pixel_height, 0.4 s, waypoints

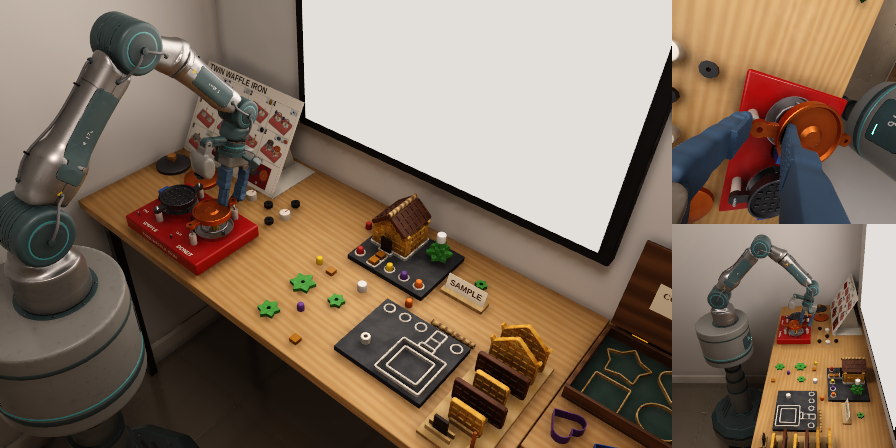R -293 1012 1339, -21 95 -23, -63 -31 -71, 40. Base. Camera 1139, 0 63 77, 100 0 0

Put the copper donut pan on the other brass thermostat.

R223199126500501499482 B500500500
